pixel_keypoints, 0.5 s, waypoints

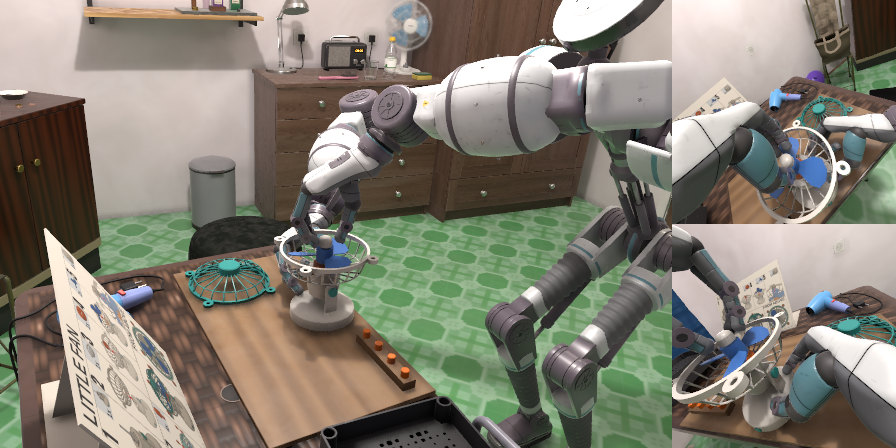R -46 118 1127, 32 82 -47, -91 12 -41, 27, tips 23 25 153, 22 91 155, 9 54 90. L -17 18 1035, -5 91 41, 98 -3 19, 29, tips 21 -33 153, 34 -83 155, 9 -82 154. Base. Camera 1338, 5 -91 -40

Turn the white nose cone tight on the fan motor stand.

R459516501486589500467594502t499501501i500498500m500500499 L491419502493506514484519487t500500500i500500500m500500500 B500500500
